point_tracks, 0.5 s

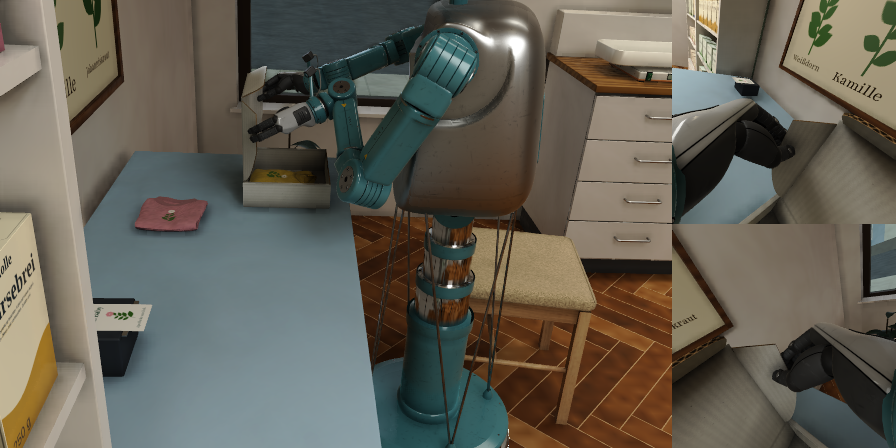R -206 -347 1832, -83 54 -12, -39 -43 81, 0, tips 15 41 123, 21 55 125, 4 58 126. L -189 -217 1568, -87 27 42, 29 -41 87, 0, tips 15 -43 123, 20 -55 124, 4 -59 125. Base. Camera 710, 5 -90 -44
0: (296.6, 73.2, 1.846)
1: (260.8, 96.7, 1.824)
2: (258.6, 94.7, 1.840)
3: (0.015, 0.041, 0.123)
4: (0.021, 0.055, 0.125)
5: (0.004, 0.058, 0.126)
10: (297.5, 112.8, 1.517)
11: (255.8, 129.0, 1.576)
12: (252.4, 131.5, 1.559)
13: (0.015, -0.043, 0.123)
14: (0.020, -0.055, 0.124)
15: (0.004, -0.059, 0.125)
base: (0.000, 0.000, 0.000)

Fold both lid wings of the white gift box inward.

0: (298.4, 73.9, 1.841)
1: (263.1, 97.8, 1.816)
2: (260.6, 95.8, 1.832)
3: (0.018, 0.047, 0.121)
4: (0.021, 0.050, 0.123)
5: (0.004, 0.049, 0.121)
10: (299.6, 112.1, 1.523)
11: (258.9, 128.0, 1.585)
12: (255.4, 130.5, 1.568)
13: (0.019, -0.058, 0.116)
14: (0.020, -0.044, 0.119)
15: (0.005, -0.049, 0.121)
